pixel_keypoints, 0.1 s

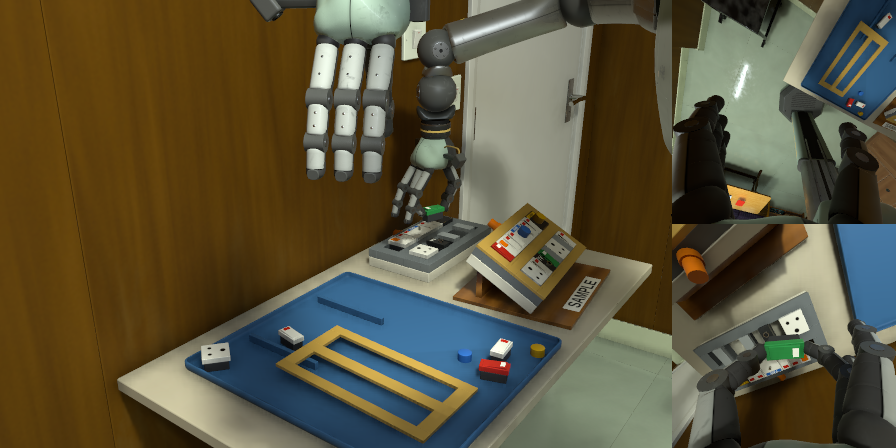R 199 -36 1379, 3 94 35, -87 19 -45, 39, tips 0 -28 145, 23 78 145, 0 28 146, -23 78 145. L 26 -75 596, 2 94 35, 28 -34 90, 126, tips 0 76 145, 23 -74 147, 0 -74 147, -23 -74 147. Base. Camera 598, -2 -94 -35

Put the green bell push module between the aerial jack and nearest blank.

R599386512608469505588472518t500519494i500501499m500470489r500500500 L527160500546347500507405500 B500500500
